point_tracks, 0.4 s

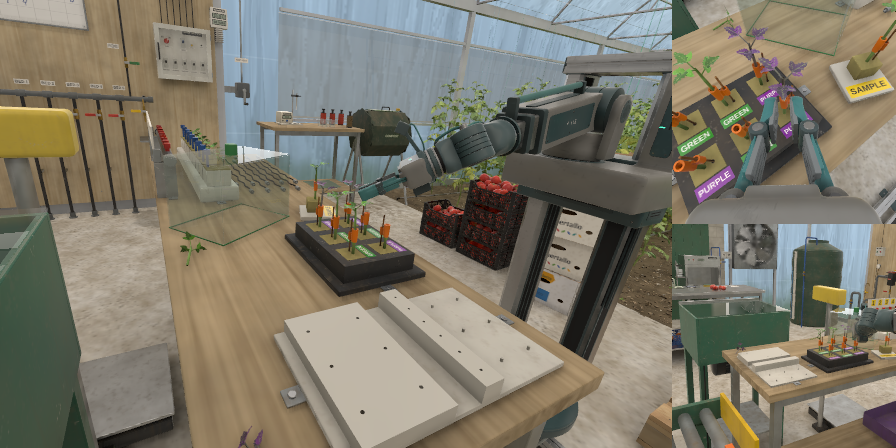R 67 -68 743, -89 38 26, 12 -35 93, 13. Camera 1174, 7 -93 -35
0: (418.9, 168.1, 0.711)
1: (365.6, 193.4, 0.727)
2: (366.2, 189.3, 0.758)

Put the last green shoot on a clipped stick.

0: (417.7, 131.3, 0.678)
1: (372.1, 174.1, 0.701)
2: (374.8, 172.8, 0.734)
